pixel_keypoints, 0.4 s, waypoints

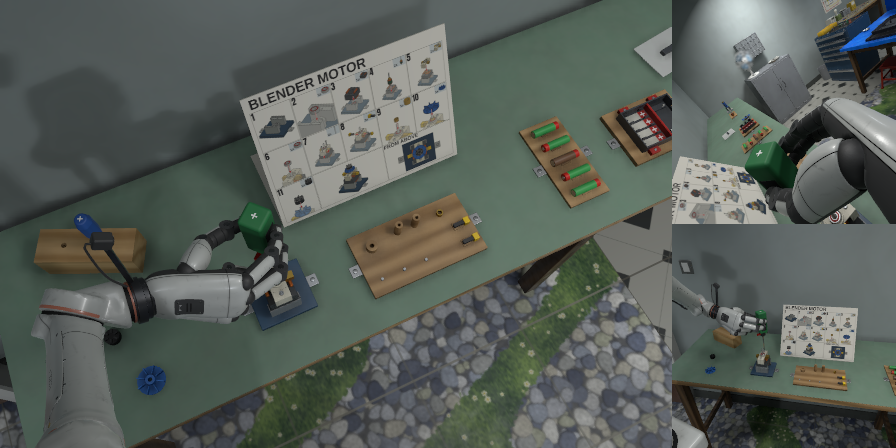R -126 13 914, 39 -59 71, 90 39 -17, 35, tips 20 38 176, 33 94 178, 9 95 178, -14 61 79, -31 59 72. Base. Camera 1928, 0 -40 -92

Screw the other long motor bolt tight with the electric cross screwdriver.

R379584501408502500430517502t505543484i497476492m499480492r500500500l501500500 B500500500
